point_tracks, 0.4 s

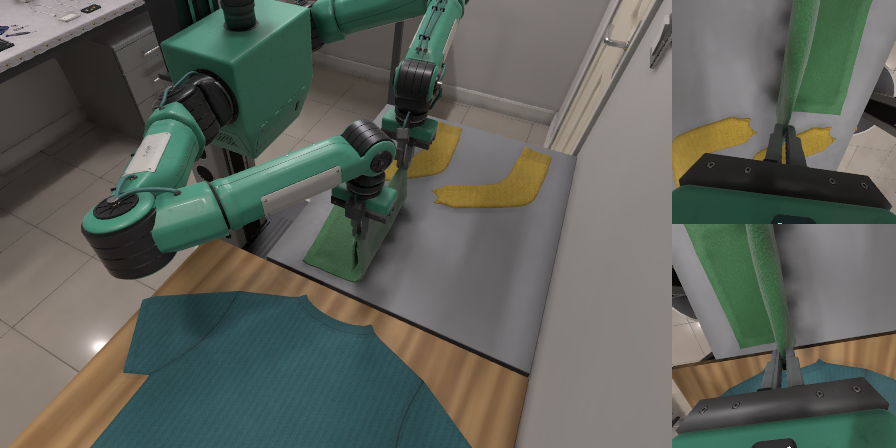R 50 14 822, -1 66 75, 88 35 -31, 8. L 157 -142 958, 1 66 76, -88 -35 31, 6. Base. Camera 1531, 0 -66 -75
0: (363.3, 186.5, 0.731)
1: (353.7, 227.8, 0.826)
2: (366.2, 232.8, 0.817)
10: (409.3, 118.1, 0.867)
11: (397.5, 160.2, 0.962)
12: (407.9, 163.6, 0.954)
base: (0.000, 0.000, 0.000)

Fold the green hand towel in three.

0: (341.0, 195.2, 0.766)
1: (334.5, 234.0, 0.860)
2: (345.6, 238.6, 0.852)
10: (382.5, 126.3, 0.907)
11: (373.5, 165.8, 1.002)
12: (383.8, 169.3, 0.994)
